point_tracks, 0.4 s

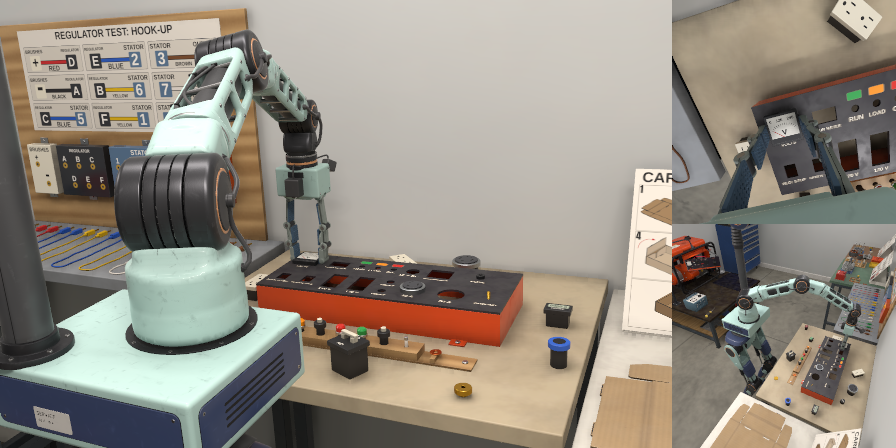R -56 56 1498, 6 96 28, 90 6 -42, 53. Base. Camera 560, -6 -96 -28
0: (303.5, 194.2, 1.464)
1: (292.6, 248.6, 1.513)
2: (323.6, 251.4, 1.483)
base: (0.000, 0.000, 0.000)

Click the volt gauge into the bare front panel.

0: (304.0, 201.5, 1.468)
1: (295.7, 255.8, 1.514)
2: (321.5, 258.2, 1.488)
